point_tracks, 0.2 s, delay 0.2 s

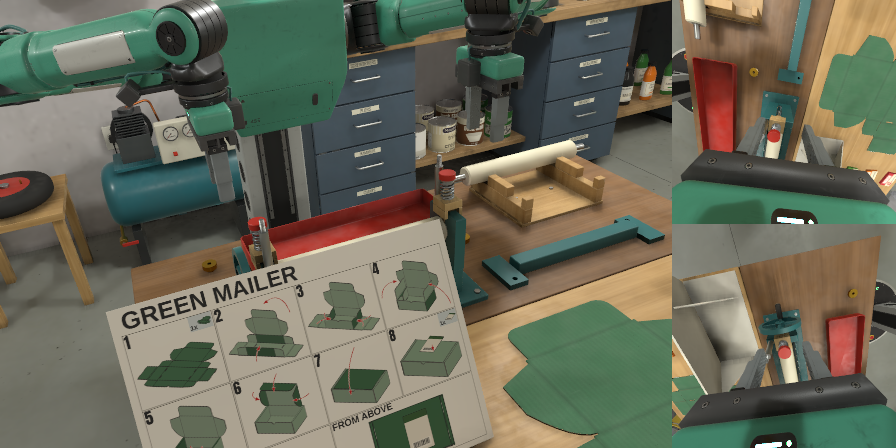R -162 -58 784, 8 86 51, -36 -45 81, 54. L 239 -155 890, 8 86 51, 37 45 -81, 55. Base. Camera 1420, -8 -86 -51
0: (203.7, 99.7, 0.723)
1: (225.9, 192.4, 0.754)
2: (215.6, 172.0, 0.814)
10: (488.1, 50.7, 0.829)
11: (497.9, 133.9, 0.860)
12: (470.6, 119.5, 0.921)
base: (0.000, 0.000, 0.000)

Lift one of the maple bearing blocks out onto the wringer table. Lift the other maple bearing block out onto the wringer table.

0: (251.8, 100.7, 0.739)
1: (271.6, 191.5, 0.770)
2: (258.3, 171.6, 0.830)
10: (439.4, 65.8, 0.817)
11: (450.7, 149.6, 0.848)
12: (426.3, 134.0, 0.908)
